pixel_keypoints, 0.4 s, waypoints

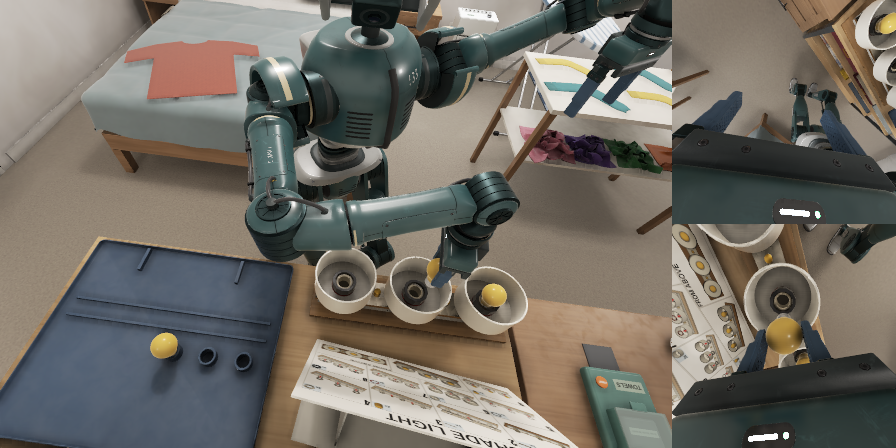R 200 88 618, -8 59 80, 25 -77 59, 47. L 508 -239 628, -7 58 81, -89 33 -32, 110. Base. Camera 736, 7 -58 -81

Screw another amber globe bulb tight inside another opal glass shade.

R621518516596588517598549510 L805223501
